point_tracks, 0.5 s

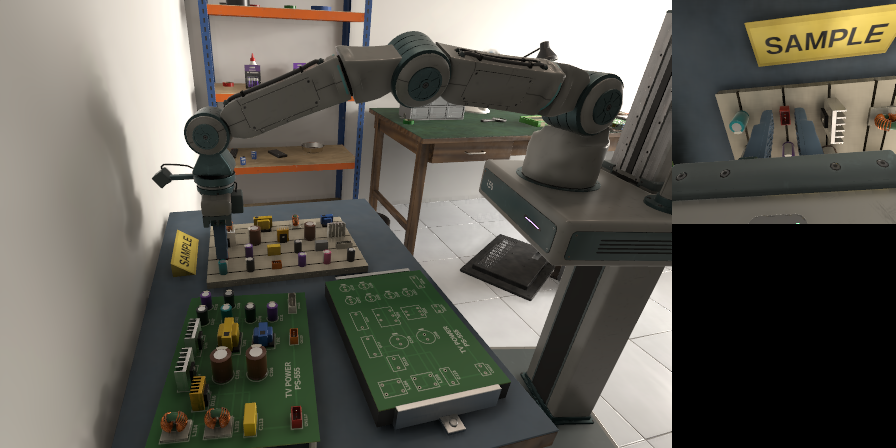R -218 46 740, -4 89 45, -24 -44 86, 22. Camera 423, 4 -89 -45
0: (215.2, 188.5, 0.686)
1: (220.9, 252.8, 0.722)
2: (221.1, 241.8, 0.758)

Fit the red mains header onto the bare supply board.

0: (216.0, 192.8, 0.691)
1: (221.7, 256.4, 0.727)
2: (221.8, 245.3, 0.763)
